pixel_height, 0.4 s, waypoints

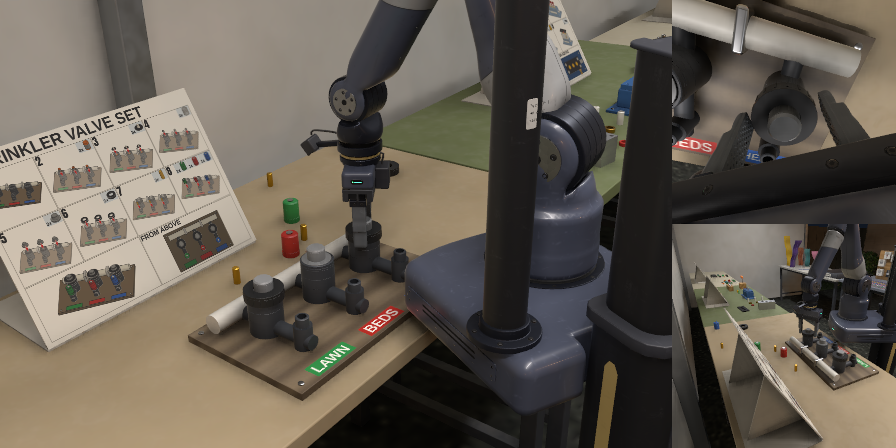R 16 566 1121, 0 100 0, 13 0 99, 67. Base. Camera 646, -2 44 90, 100 5 0

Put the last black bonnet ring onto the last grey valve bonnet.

R362222091500501500499
